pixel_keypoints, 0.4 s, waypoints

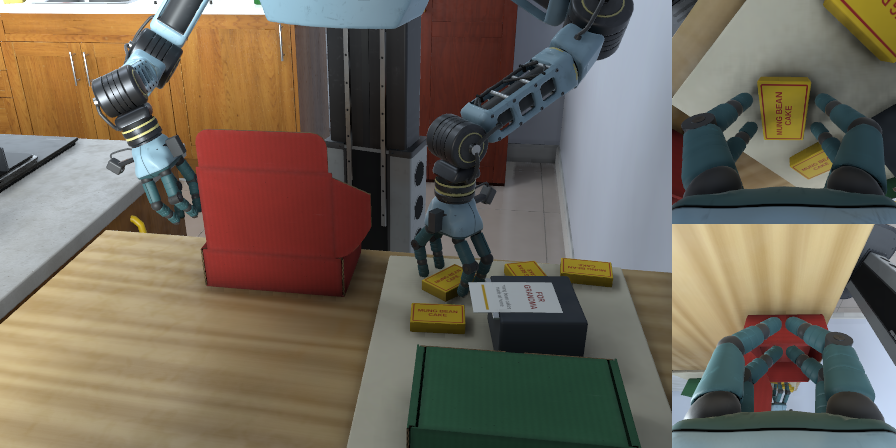R -255 -23 1238, 40 85 33, 21 -44 87, 3, tips 18 -10 131, 19 9 131, -19 10 131, -19 -9 131. L 180 79 1147, 3 90 44, 65 32 -69, 64, tips 18 40 131, 19 -40 131, -19 -40 131, -19 40 131. Base. Camera 616, -3 -90 -44

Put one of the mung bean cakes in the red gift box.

R315385500348482502351475498t500499500i500500500m500500500r500500500 L616476503633593504594565502t500500500i500500500m500500500r500500500 B500500500
